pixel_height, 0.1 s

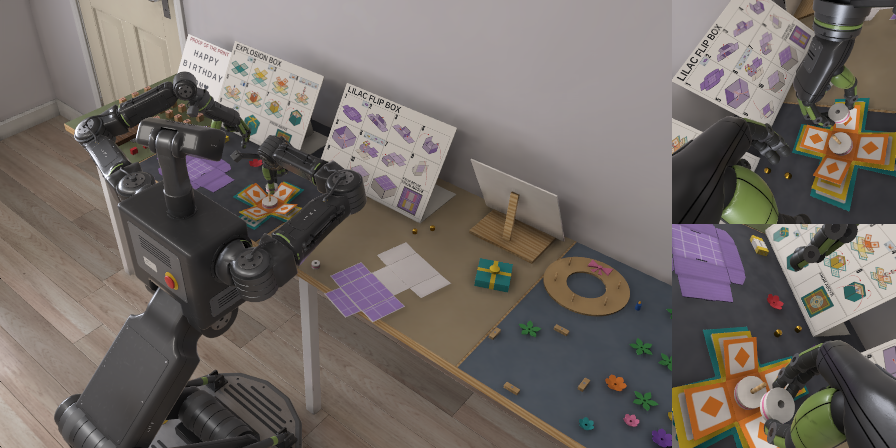R -200 1242 1706, 0 100 0, -7 0 100, 27, tips 15 27 124, 24 69 126, 6 68 125, -10 43 56, -22 42 51. L -323 1142 1782, 1 100 0, -99 1 -14, 62, tips 15 -8 124, 23 -85 126, 6 -85 125, -10 -40 66, -21 -39 59. Base. Camera 1340, 0 63 78, 100 1 0

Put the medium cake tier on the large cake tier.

R266182094501493500485t501513497i500494498m500494498r500500500l500500500 L217132230500500501499t500500500i500500500r500501499l500500500 B500500500
